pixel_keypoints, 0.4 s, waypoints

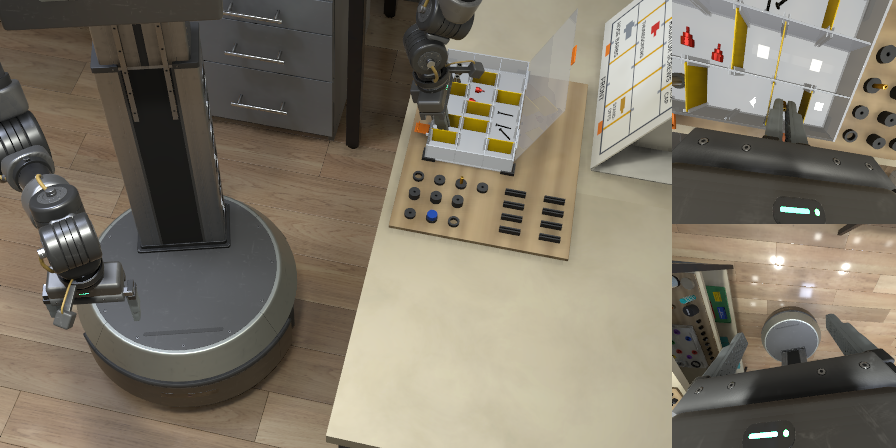R -382 146 1600, -1 57 82, -100 6 -5, 110. L 215 -199 1990, 24 60 76, -22 80 -56, 5. Base. Camera 1554, 1 -57 -82

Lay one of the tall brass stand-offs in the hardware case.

L595287500604362498608340502 B500500499
